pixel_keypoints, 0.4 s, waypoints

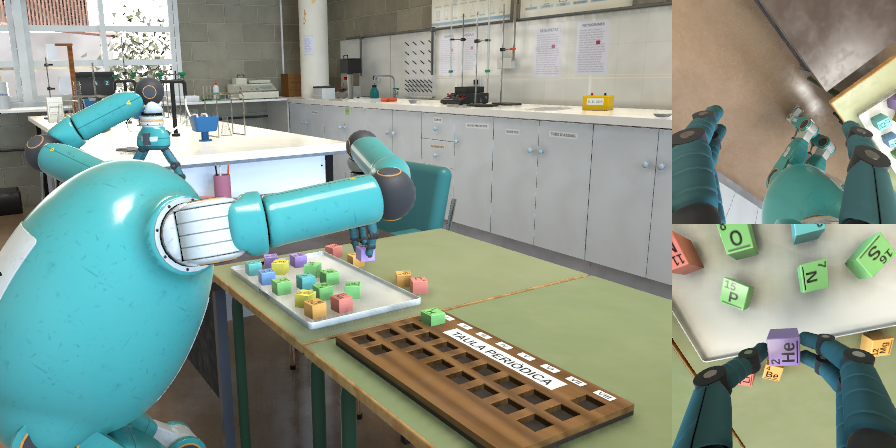R 67 54 1493, 3 97 24, -34 -21 92, 31, tips 0 -24 146, 12 24 146, -12 24 146. L -474 -111 1713, 1 97 23, 97 4 -24, 126, tips 0 75 145, 12 -74 147, -12 -74 147. Base. Camera 1251, -2 -97 -23

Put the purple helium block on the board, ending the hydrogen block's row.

R557473419554558425562552415t500504499i500497499m500497499 L318368500346437500297435500
